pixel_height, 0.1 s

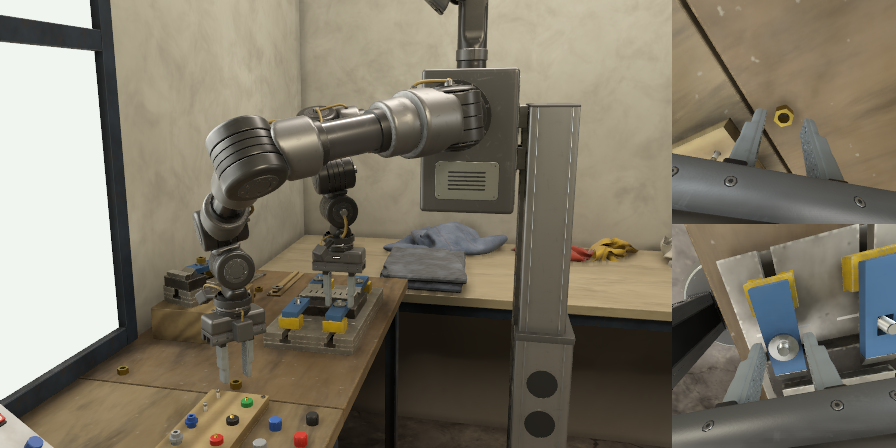R 3 453 1322, 0 100 1, -97 0 24, 40. L -194 511 1085, -1 100 0, 80 0 60, 37. Base. Camera 542, 0 21 98, 100 1 0

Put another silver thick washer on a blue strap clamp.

R338297095500500500503 L235377019500499500500 B500500500
